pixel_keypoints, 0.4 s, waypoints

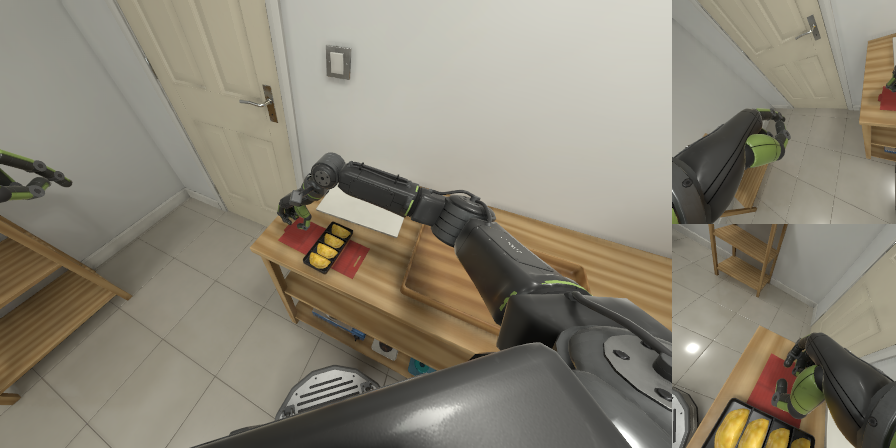R -118 8 655, -2 79 61, -87 -32 38, 10, tips 17 29 106, 18 65 108, 6 43 74, -10 40 66, -21 39 60. L -428 -17 318, 3 61 79, 29 76 -59, 0, tips 32 -78 94, 28 -110 122, 5 -40 64, -10 -38 59, -22 -38 54. Base. Head -14 50. Camera 593, 0 -64 -77

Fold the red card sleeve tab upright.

R455449500462504502456501497t500500500i499500499m500500500r500500500l500500500 L141443749242514707244500696t500500500i500500500m500500500r500501500l500500501 B500500500 E501500
